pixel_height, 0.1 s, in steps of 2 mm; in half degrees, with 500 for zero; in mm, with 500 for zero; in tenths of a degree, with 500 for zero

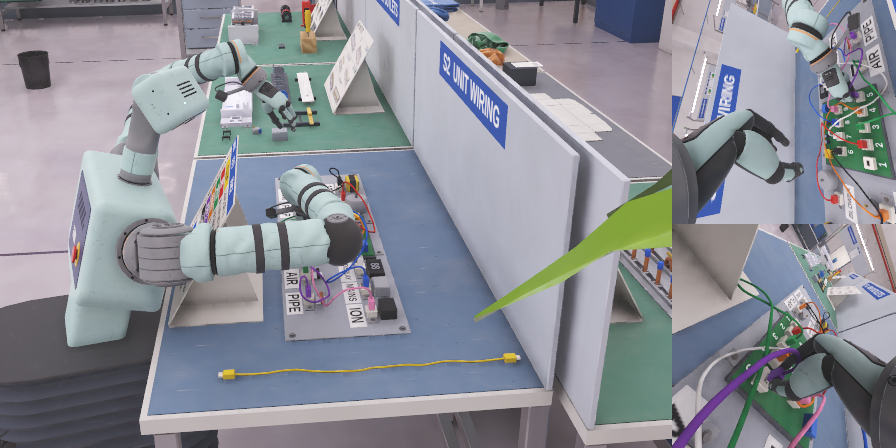R -76 806 1675, 16 99 1, -7 0 100, 3, tips 12 29 104, 13 53 106, 6 37 55. L -129 578 1821, 28 91 31, -79 4 61, 17, tips 12 -19 104, 13 -60 105, 5 -36 62. Base. Camera 1660, -1 42 91, 100 2 0

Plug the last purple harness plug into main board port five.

R308238427500500500497t501509498i501489497m500500499 L285125541500500500501t500500500i500499500m500500500 B500500500
